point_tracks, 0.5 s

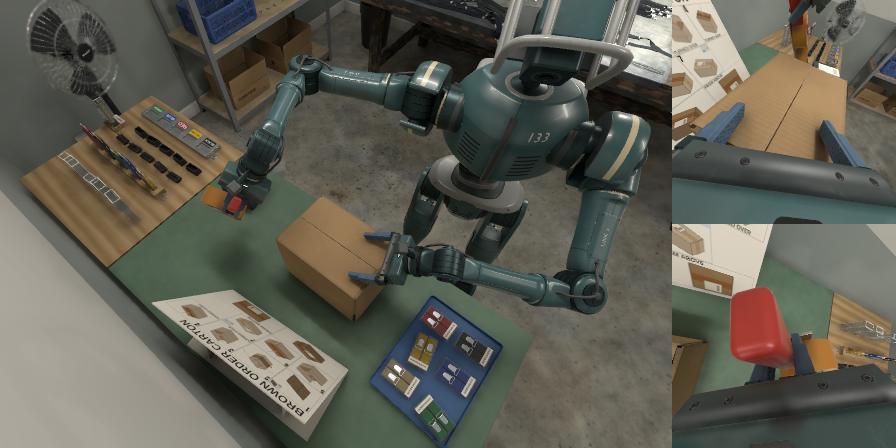R -266 -39 849, -52 63 58, -85 -42 -32, 22. L 64 77 822, -83 -5 55, 36 -80 48, 105. Base. Camera 1830, -3 -52 -85
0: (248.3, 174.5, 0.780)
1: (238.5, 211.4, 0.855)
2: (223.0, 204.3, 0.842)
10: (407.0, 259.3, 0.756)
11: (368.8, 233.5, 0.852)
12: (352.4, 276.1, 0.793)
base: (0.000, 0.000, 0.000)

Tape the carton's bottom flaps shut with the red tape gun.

0: (265.6, 148.6, 0.767)
1: (250.7, 192.2, 0.822)
2: (243.2, 187.4, 0.822)
10: (406.3, 260.5, 0.761)
11: (368.8, 235.3, 0.859)
12: (352.5, 277.7, 0.799)
